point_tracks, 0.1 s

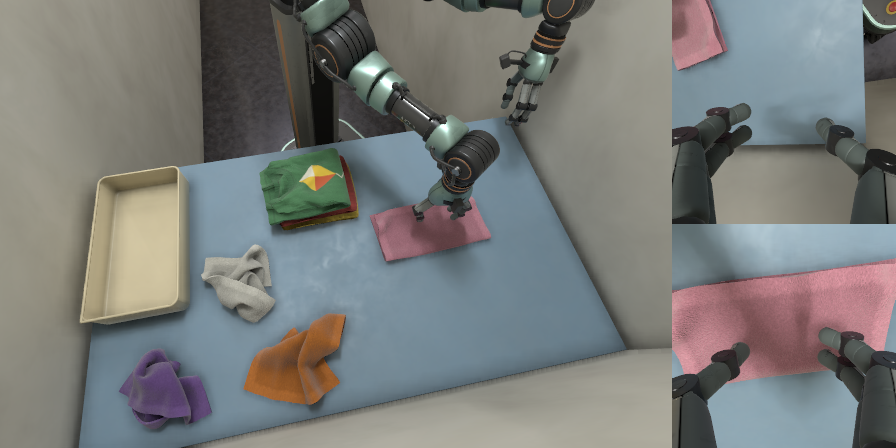R 245 -23 770, 3 41 91, 98 -17 4, 64, tips 0 -41 145, 12 40 146, -12 40 147. L 438 -284 797, -7 64 76, 7 -76 64, 60, tips 0 39 146, 12 -38 147, -12 -38 147. Base. Camera 760, 0 -40 -92
0: (450.7, 188.5, 0.661)
1: (419.2, 216.5, 0.769)
2: (452.7, 210.5, 0.772)
3: (0.000, -0.041, 0.145)
4: (0.012, 0.040, 0.146)
5: (-0.012, 0.040, 0.147)
10: (535.6, 60.9, 0.706)
11: (504.7, 101.9, 0.823)
12: (513.9, 118.9, 0.771)
13: (0.000, 0.039, 0.146)
14: (0.012, -0.038, 0.147)
15: (-0.012, -0.038, 0.147)
base: (0.000, 0.000, 0.000)

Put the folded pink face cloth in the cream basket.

0: (457.4, 189.7, 0.661)
1: (424.1, 218.1, 0.767)
2: (456.6, 210.0, 0.775)
10: (535.6, 60.8, 0.706)
11: (504.7, 101.9, 0.823)
12: (513.9, 118.8, 0.772)
15: (-0.012, -0.039, 0.147)
